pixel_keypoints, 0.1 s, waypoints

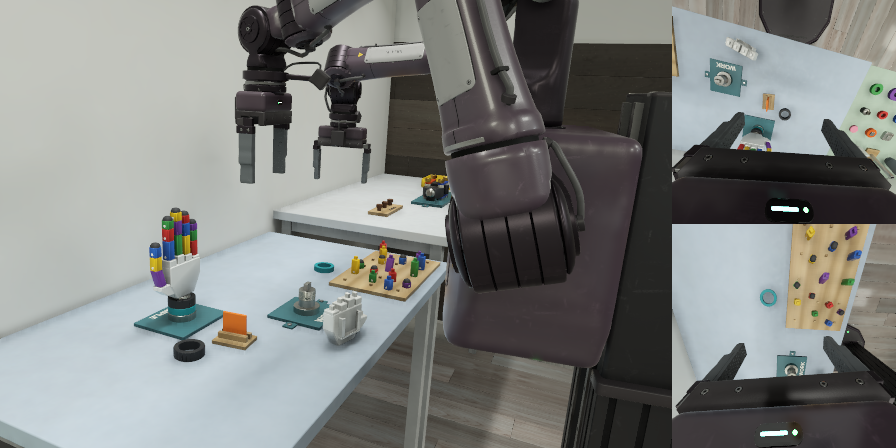R 11 -118 1308, -5 97 23, 96 11 -27, 110. L -114 -85 842, -5 97 24, -29 22 -93, 110. Base. Camera 466, 5 -97 -24

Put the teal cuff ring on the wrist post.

R496377530472450493516447566 L429303500410427500444412500 B499500500
